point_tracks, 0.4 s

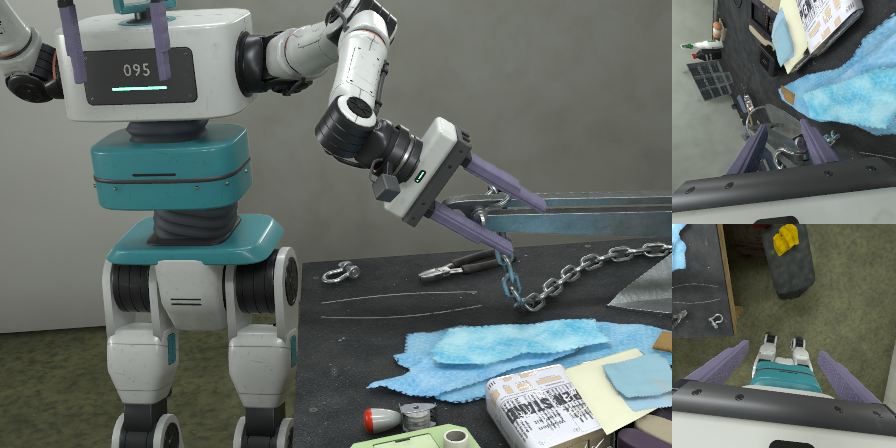R -333 -234 1525, 7 94 34, -98 1 20, 128. L 234 1 1253, 86 46 21, -51 75 42, 61. Camera 626, -7 -94 -34
0: (109.2, -6.0, 1.484)
1: (166.0, 70.8, 1.510)
2: (76.7, 74.2, 1.539)
10: (439.7, 179.2, 1.228)
11: (500.1, 247.2, 1.270)
12: (537.3, 199.4, 1.236)

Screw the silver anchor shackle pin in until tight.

0: (108.8, -6.2, 1.485)
1: (165.6, 70.5, 1.511)
2: (76.3, 74.0, 1.540)
10: (407.6, 159.5, 1.218)
11: (469.5, 228.6, 1.260)
12: (506.0, 180.3, 1.227)
